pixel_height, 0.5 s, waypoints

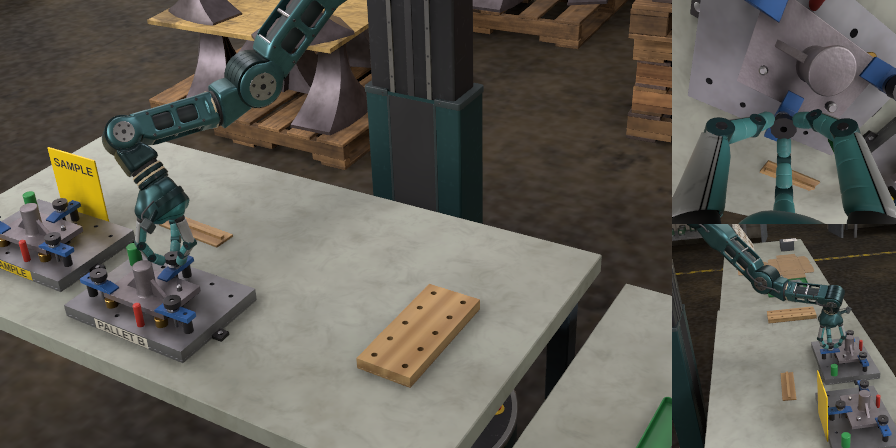R -384 990 1554, 0 100 1, -81 0 59, 26, tips 0 -22 151, 18 10 151, -18 11 151. Base. Camera 1080, -4 52 85, 100 8 0

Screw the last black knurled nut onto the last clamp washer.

R171254089500631500485t500509496i486494493m515494493 B500500500
